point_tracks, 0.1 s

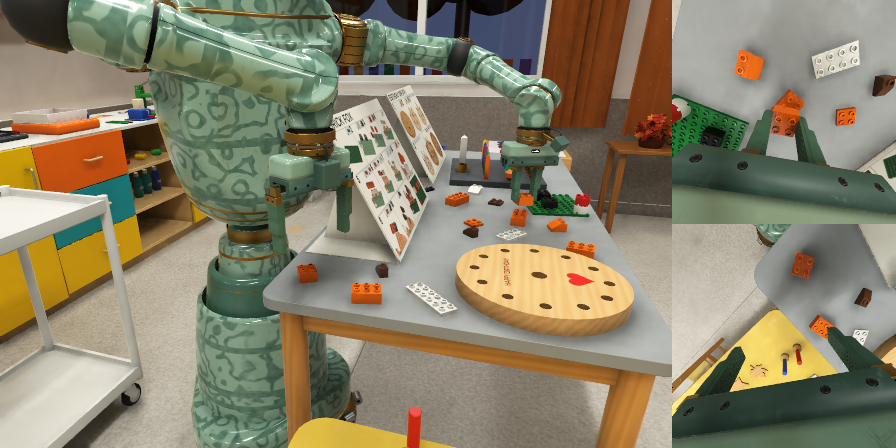R -34 14 660, 1 94 35, 74 -24 63, 110. L 428 -65 1020, 1 94 35, -100 3 -4, 30. Base. Camera 1110, -1 -94 -35
0: (309.6, 151.7, 0.618)
1: (275.9, 244.7, 0.619)
2: (344.3, 221.9, 0.701)
10: (530.4, 141.8, 0.978)
11: (512.1, 194.9, 1.019)
12: (533.8, 194.3, 1.021)
base: (0.000, 0.000, 0.000)

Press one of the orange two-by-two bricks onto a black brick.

0: (309.5, 151.7, 0.618)
1: (275.8, 244.7, 0.619)
2: (344.3, 221.9, 0.701)
10: (541.5, 137.8, 1.008)
11: (529.7, 189.2, 1.051)
12: (538.3, 189.1, 1.050)
